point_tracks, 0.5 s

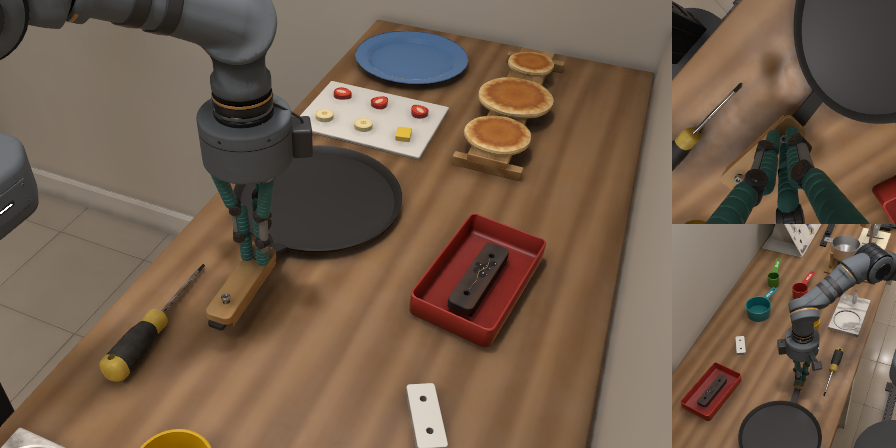R -98 32 857, -1 76 65, 40 -60 70, 9. Camera 647, 1 -76 -65
0: (248.5, 170.7, 0.779)
1: (250.3, 256.2, 0.847)
2: (261.4, 241.6, 0.868)

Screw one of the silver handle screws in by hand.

0: (248.4, 169.9, 0.778)
1: (245.2, 248.7, 0.856)
2: (266.7, 247.6, 0.857)
